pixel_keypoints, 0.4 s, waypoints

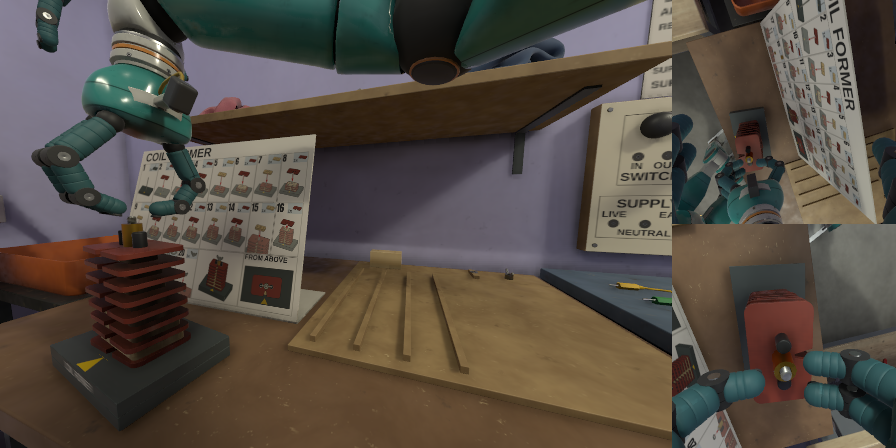R -215 -8 240, -9 100 -1, -44 -5 -90, 24, tips 0 -21 129, 12 20 131, -12 21 131. L -319 -253 338, 4 97 24, 59 -22 77, 126, tips 0 75 145, 12 -74 147, -12 -74 147. Base. Head -3 6. Camera 182, 0 -100 -10

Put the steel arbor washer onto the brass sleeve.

R380299453387476449349469458t500502500i500497500m500497500 L266119501 B500500500 E500501
